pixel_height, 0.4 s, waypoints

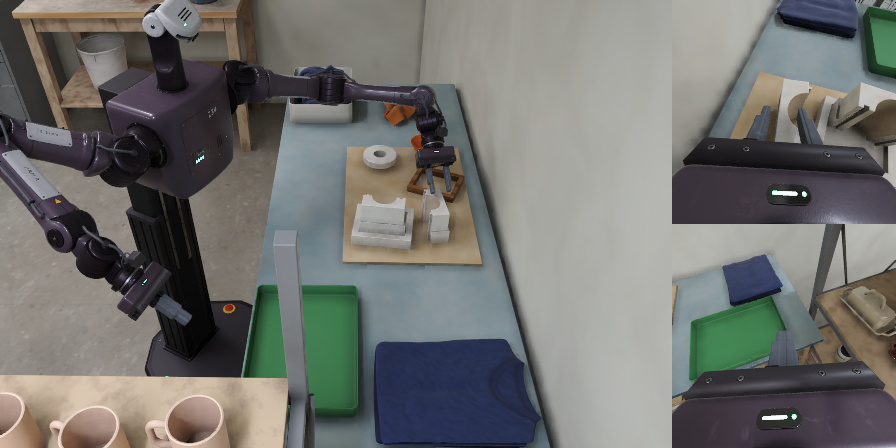R -321 949 823, 77 58 -26, -32 0 -95, 0. L 295 1089 1436, 12 62 -78, -99 0 -16, 38. Base. Camera 1232, -1 65 76, 100 1 0

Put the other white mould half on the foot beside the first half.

R184317283500501500501 L440195133499506500500 B500500500
